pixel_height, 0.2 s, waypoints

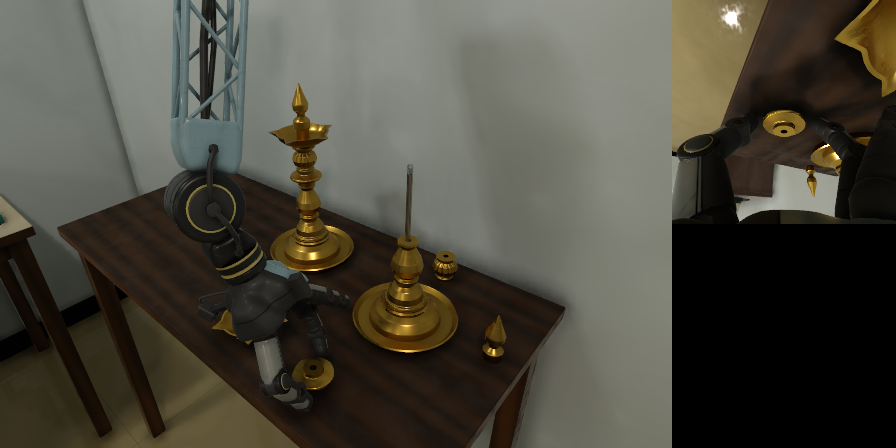R -59 498 455, 39 92 -8, 22 -1 97, 69, tips 0 -47 176, 30 124 157, 0 45 178, -30 125 157. Camera 522, -2 50 86, 100 4 0

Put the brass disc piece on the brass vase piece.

R308369023500500500490t500505500i500499500m500495500r500500499
